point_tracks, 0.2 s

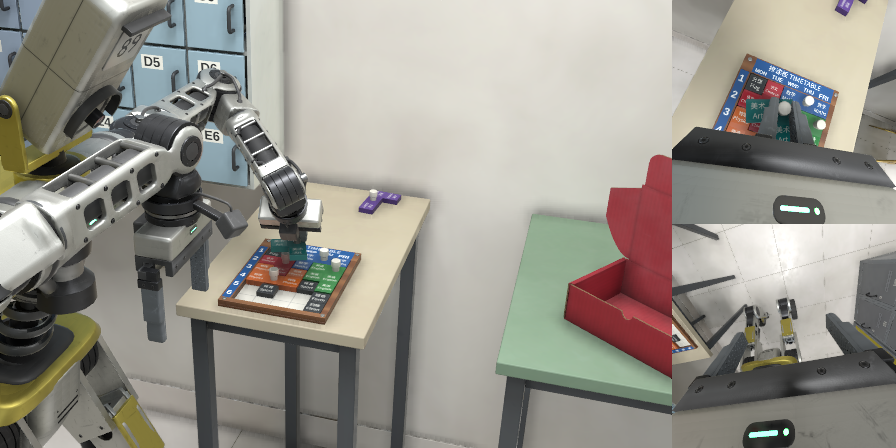R -189 98 1119, -2 89 45, -29 43 -86, 110. L -75 19 1769, 7 39 92, 99 7 -10, 16. Base. Camera 1709, 2 -89 -45
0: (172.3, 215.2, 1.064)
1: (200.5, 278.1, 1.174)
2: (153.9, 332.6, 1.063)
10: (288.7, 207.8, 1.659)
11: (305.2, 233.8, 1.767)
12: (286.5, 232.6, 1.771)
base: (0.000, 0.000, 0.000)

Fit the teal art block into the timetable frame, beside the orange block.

0: (172.5, 215.3, 1.064)
1: (200.6, 278.2, 1.174)
2: (154.1, 332.7, 1.063)
10: (285.2, 219.1, 1.619)
11: (303.6, 245.8, 1.725)
12: (293.2, 244.2, 1.730)
